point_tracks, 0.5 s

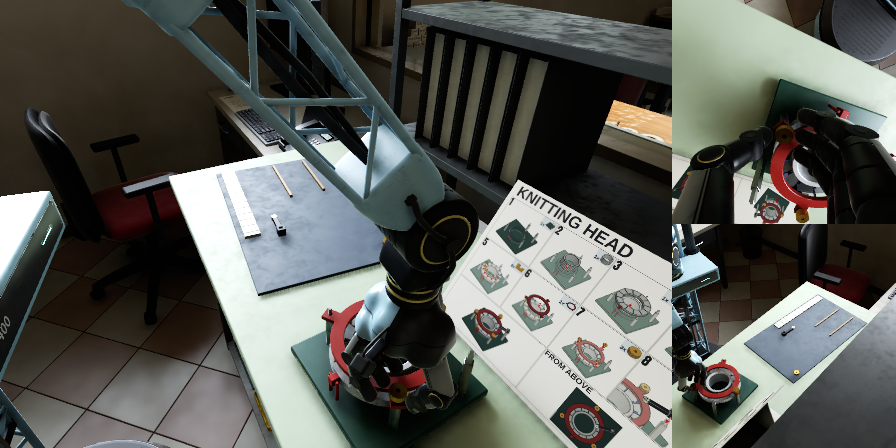R 86 222 573, 0 82 57, -73 -38 56, 30, tips 0 -28 176, 30 25 178, 0 26 178, -30 25 178. Base. Camera 632, 0 -82 -57
0: (406.0, 325.0, 0.505)
1: (412.9, 396.4, 0.559)
2: (383.1, 374.5, 0.587)
3: (0.000, -0.028, 0.176)
4: (0.030, 0.025, 0.178)
5: (0.000, 0.026, 0.178)
6: (-0.030, 0.025, 0.178)
base: (0.000, 0.000, 0.000)

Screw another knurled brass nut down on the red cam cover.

0: (406.9, 327.1, 0.506)
1: (416.3, 386.4, 0.575)
2: (380.0, 386.4, 0.574)
3: (0.000, -0.028, 0.177)
5: (0.000, 0.026, 0.179)
